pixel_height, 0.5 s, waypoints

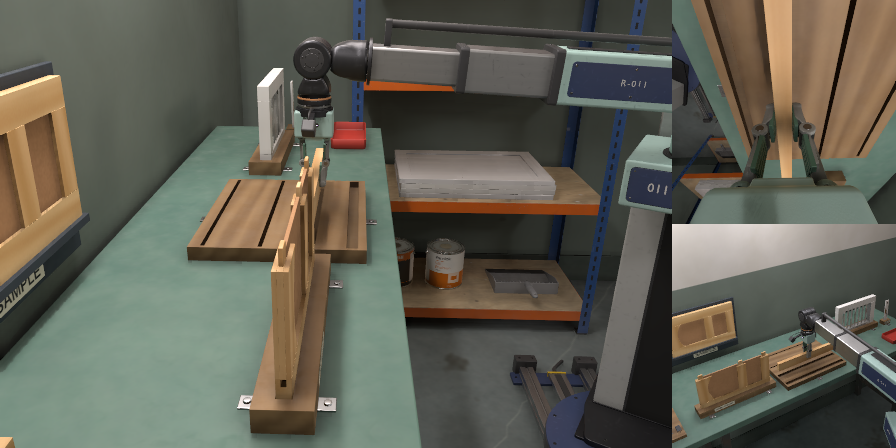R -39 374 1161, 0 100 0, -100 0 4, 17. Base. Camera 441, 0 38 93, 100 0 0

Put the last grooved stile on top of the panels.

R282109222500500500483
